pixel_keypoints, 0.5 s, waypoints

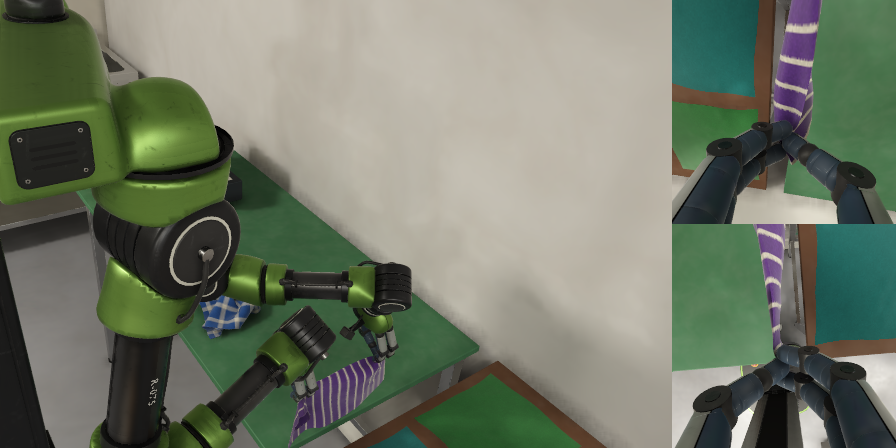R -71 323 1176, 9 78 62, 59 46 -66, 0, tips 0 -4 143, 12 3 145, -12 -2 145. L 90 272 1286, 13 82 56, -60 -38 71, 0, tips 0 7 145, 12 -2 147, -12 -4 146. Base. Camera 1071, 9 -85 -52

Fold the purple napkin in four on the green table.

R456689497460743499467756496t500523485i500480488m500482489 L537630497539688498545696498t500487494i500512494m500510496 B500500500
